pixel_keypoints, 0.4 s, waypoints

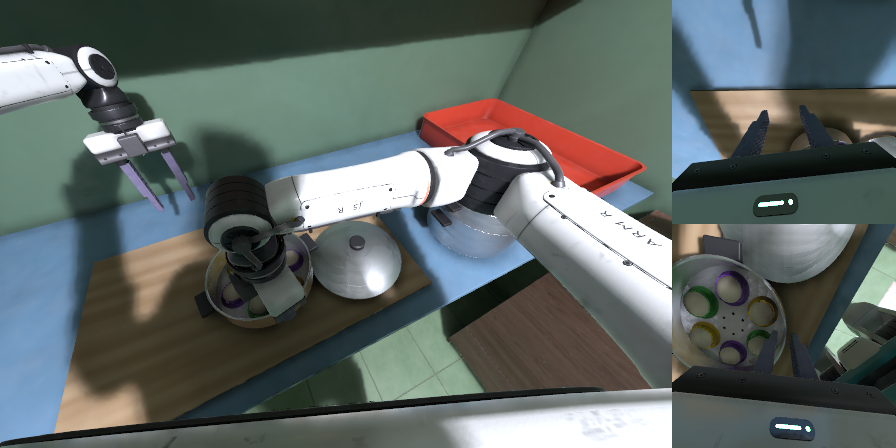R -98 157 424, 0 64 76, 61 61 -51, 24. L -384 -58 534, 11 76 64, 83 -43 36, 57. Base. Head -4 50. Camera 495, 0 -64 -77

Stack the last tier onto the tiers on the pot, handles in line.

R438590561445618542455641554 L306390500 B500500500
